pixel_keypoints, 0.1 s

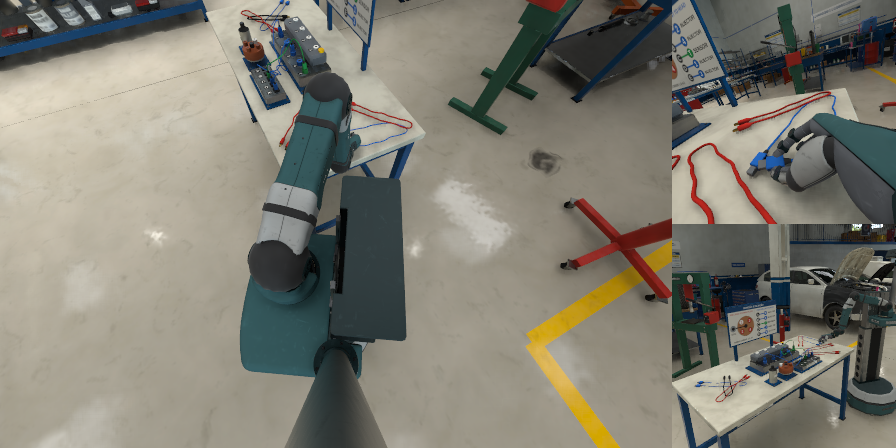R 35 -367 1028, -37 -45 81, 90 -40 18, 0, tips 13 37 123, 23 58 124, 7 45 64. Base. Head -86 66. Camera 1602, 0 -41 -91

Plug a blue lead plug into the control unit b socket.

R519376491505371492509368492t504523490i496479489m500500499 B500500500
